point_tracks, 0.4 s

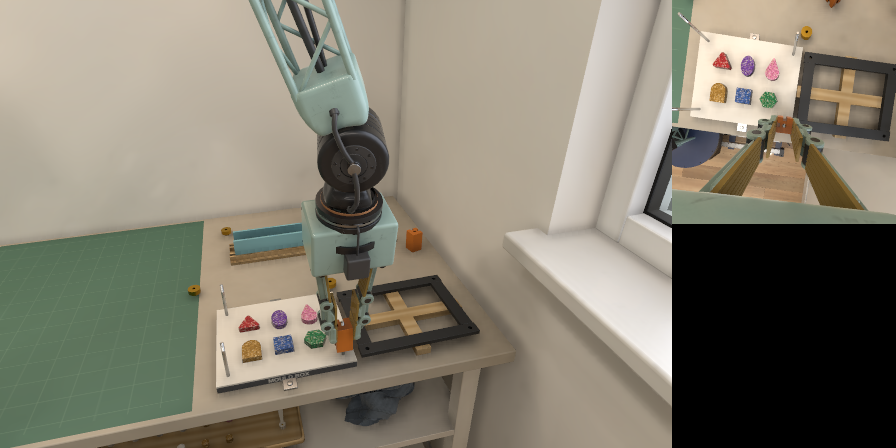R 13 171 757, -2 78 62, 97 -13 19, 27. Base. Camera 1404, -3 -87 -48
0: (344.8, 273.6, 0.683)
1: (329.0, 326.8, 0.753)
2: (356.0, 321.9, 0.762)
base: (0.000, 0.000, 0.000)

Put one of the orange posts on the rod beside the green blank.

0: (344.7, 284.2, 0.692)
1: (337.1, 334.3, 0.765)
2: (348.6, 332.1, 0.769)
